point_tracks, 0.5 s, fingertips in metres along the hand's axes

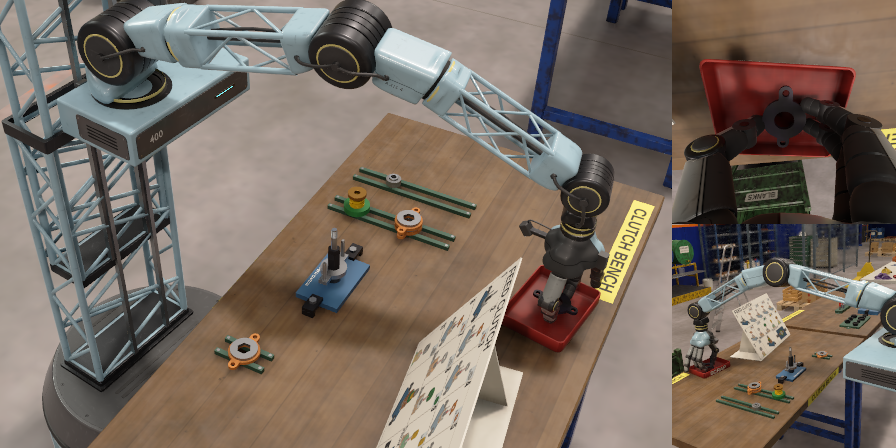R 421 144 1728, -1 76 65, 60 -52 61, 49, tips 0 -37 175, 30 29 178, 0 35 178, -30 94 176. Base. Camera 1256, 1 -76 -65
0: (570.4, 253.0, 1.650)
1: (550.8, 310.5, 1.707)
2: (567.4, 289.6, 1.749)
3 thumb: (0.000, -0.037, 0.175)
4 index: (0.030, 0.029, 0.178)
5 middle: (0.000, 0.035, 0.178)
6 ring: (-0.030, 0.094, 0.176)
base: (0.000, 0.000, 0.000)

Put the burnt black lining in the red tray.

0: (569.1, 257.2, 1.658)
1: (551.8, 312.3, 1.719)
2: (564.7, 296.0, 1.752)
3 thumb: (0.000, -0.026, 0.173)
4 index: (0.030, 0.021, 0.176)
5 middle: (0.000, 0.025, 0.176)
6 ring: (-0.030, 0.095, 0.176)
